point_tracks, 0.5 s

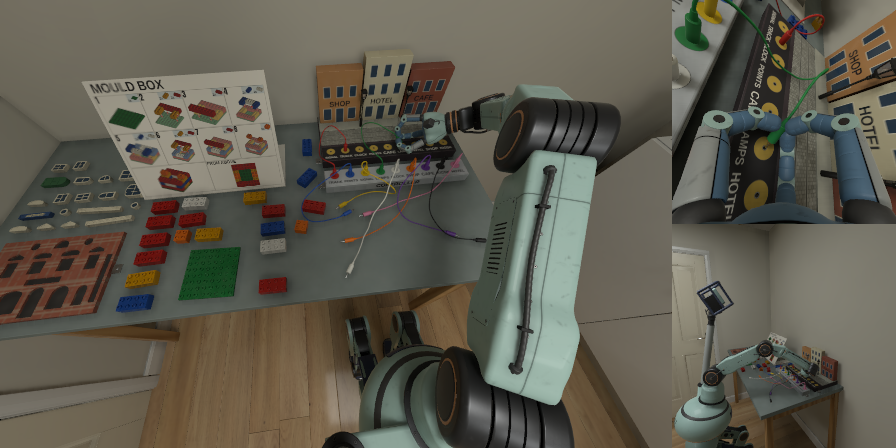R 193 -278 728, -85 8 53, 9 -96 28, 5, tips 0 -12 131, 6 7 130, -7 8 130. Base. Camera 552, 0 -50 -87
0: (434.3, 126.1, 0.665)
1: (394.4, 140.7, 0.725)
2: (394.5, 134.1, 0.732)
3: (0.000, -0.012, 0.131)
4: (0.006, 0.007, 0.130)
5: (-0.007, 0.008, 0.130)
base: (0.000, 0.000, 0.000)

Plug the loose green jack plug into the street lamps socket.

0: (433.8, 127.6, 0.671)
1: (394.3, 141.3, 0.731)
2: (394.3, 136.1, 0.737)
3: (0.000, 0.002, 0.121)
4: (-0.008, -0.005, 0.115)
5: (0.009, -0.005, 0.115)
